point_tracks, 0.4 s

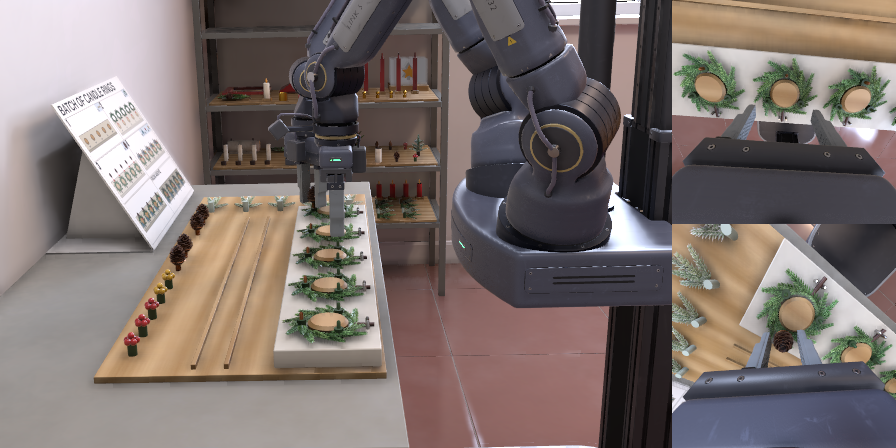R -43 -48 1531, 2 96 29, 63 21 -75, 37. L 2 -6 1272, 2 96 28, 1 -28 96, 80. Base. Camera 459, -2 -96 -29
0: (310.0, 133.5, 1.496)
1: (302.8, 194.3, 1.552)
2: (321.3, 200.1, 1.509)
10: (334.9, 142.4, 1.237)
11: (336.6, 210.2, 1.320)
12: (336.2, 228.3, 1.223)
base: (0.000, 0.000, 0.000)

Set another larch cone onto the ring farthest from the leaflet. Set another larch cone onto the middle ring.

0: (309.2, 129.0, 1.494)
1: (300.8, 189.6, 1.553)
2: (322.2, 196.1, 1.503)
10: (331.1, 142.7, 1.239)
11: (332.8, 213.3, 1.305)
12: (332.3, 225.2, 1.241)
